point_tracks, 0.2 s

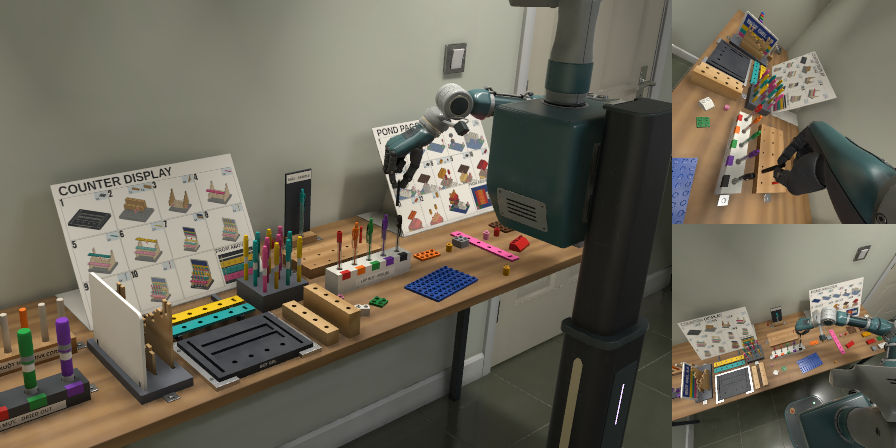R 145 -95 1788, -12 89 45, -96 1 -28, 0, tips 15 37 124, 16 56 125, 6 44 72, -10 41 64, -21 39 58. Base. Camera 785, 4 -93 -37
0: (406.5, 133.1, 1.734)
1: (402.2, 182.0, 1.791)
2: (394.0, 181.9, 1.785)
3: (0.015, 0.037, 0.124)
4: (0.016, 0.056, 0.125)
5: (0.006, 0.044, 0.072)
6: (-0.010, 0.041, 0.064)
7: (-0.021, 0.039, 0.058)
base: (0.000, 0.000, 0.000)

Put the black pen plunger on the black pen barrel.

0: (407.1, 135.2, 1.735)
1: (402.9, 184.0, 1.791)
2: (394.8, 184.0, 1.786)
3: (0.015, 0.039, 0.124)
4: (0.016, 0.055, 0.125)
6: (-0.010, 0.041, 0.063)
